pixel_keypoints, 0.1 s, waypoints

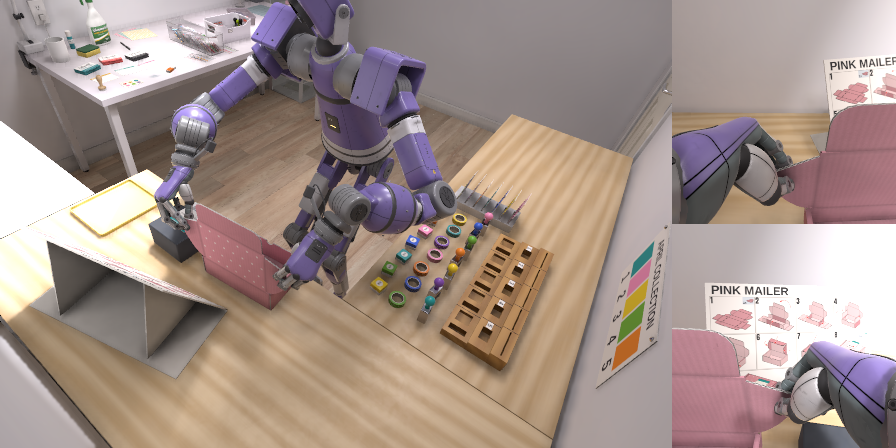R -364 -1 940, 26 90 35, -72 42 -55, 0, tips 14 42 124, 24 51 126, 6 55 125, -10 41 61. L -121 116 851, -56 50 66, 27 -64 72, 0, tips 15 -39 123, 24 -50 124, 6 -52 125, -10 -40 63. Base. Camera 838, 9 -72 -69

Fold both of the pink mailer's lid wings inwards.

R335426511357494504347500502t508542473i492477488m498479487r500501497 L475534514447568506445582501t506462477i495516491m499522486r500499496 B500500500
